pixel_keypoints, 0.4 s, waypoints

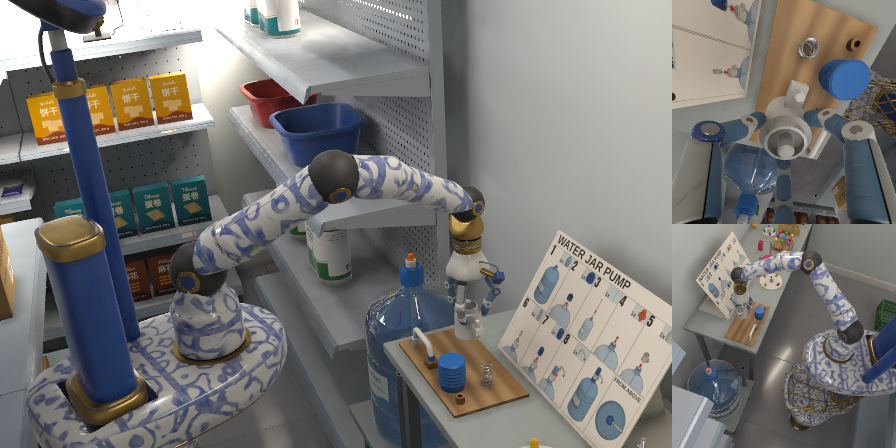R 286 187 1668, 9 91 40, -99 11 -3, 51, tips 0 -31 146, 29 17 146, -31 17 146. Camera 1001, -9 -91 -41

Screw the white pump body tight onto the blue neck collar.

R615493520629565520604570520t500520492i472484487m528485487
